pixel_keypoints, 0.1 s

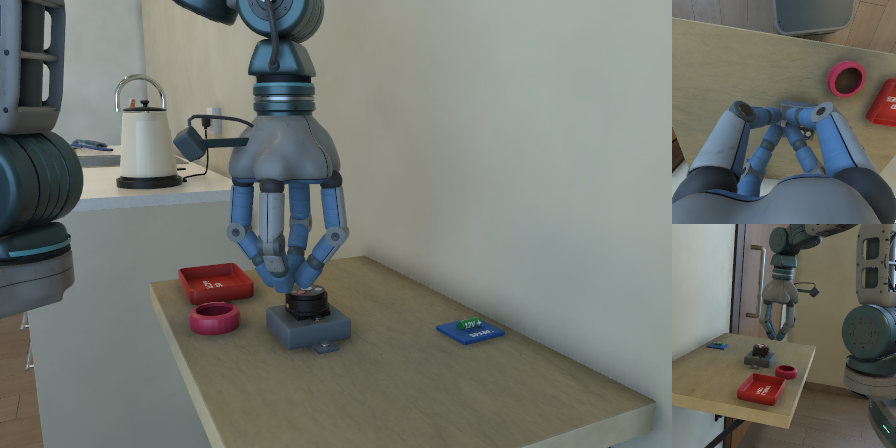R -49 49 568, 1 98 21, 20 -20 96, 13, tips 0 -17 157, 16 0 157, 0 15 157, -16 0 157. Base. Camera 250, 0 -98 -21

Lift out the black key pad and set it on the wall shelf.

R449395500448574508455564493t500505500i495500500m500495500r504500500 B500500500
